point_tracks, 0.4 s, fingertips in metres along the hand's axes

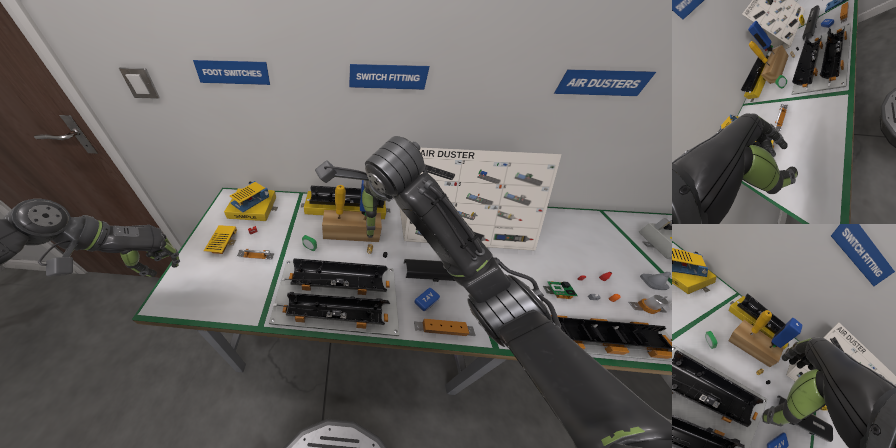R 78 -18 569, 1 71 71, 9 -71 70, 81, tips 15 -1 125, 21 93 126, 4 96 125, -12 95 121, -28 96 106. L -409 103 591, -1 71 70, -82 40 -41, 18, tips 15 -24 124, 15 -70 125, 6 -43 74, -10 -40 66, -22 -39 60. Base. Camera 636, 0 -71 -70
0: (375.0, 169.6, 0.484)
1: (369.5, 231.1, 0.533)
2: (369.2, 200.6, 0.604)
3 thumb: (0.015, -0.001, 0.125)
4 index: (0.021, 0.093, 0.126)
5 middle: (0.004, 0.096, 0.125)
6 ring: (-0.012, 0.095, 0.121)
7 little: (-0.028, 0.096, 0.106)
10: (133.6, 231.7, 0.507)
11: (152.8, 270.4, 0.583)
12: (170.6, 262.9, 0.599)
13 thumb: (0.015, -0.024, 0.124)
14 index: (0.015, -0.070, 0.125)
15 middle: (0.006, -0.043, 0.074)
16 ring: (-0.010, -0.040, 0.066)
17 little: (-0.022, -0.039, 0.060)
base: (0.000, 0.000, 0.000)

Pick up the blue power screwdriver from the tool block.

0: (374.9, 137.6, 0.520)
1: (369.6, 196.1, 0.574)
2: (369.4, 174.5, 0.635)
3 thumb: (0.015, 0.007, 0.125)
4 index: (0.021, 0.088, 0.126)
5 middle: (0.004, 0.088, 0.125)
6 ring: (-0.012, 0.089, 0.122)
7 little: (-0.028, 0.091, 0.108)
10: (133.8, 231.5, 0.507)
11: (153.0, 270.3, 0.584)
12: (170.8, 262.7, 0.599)
13 thumb: (0.015, -0.023, 0.124)
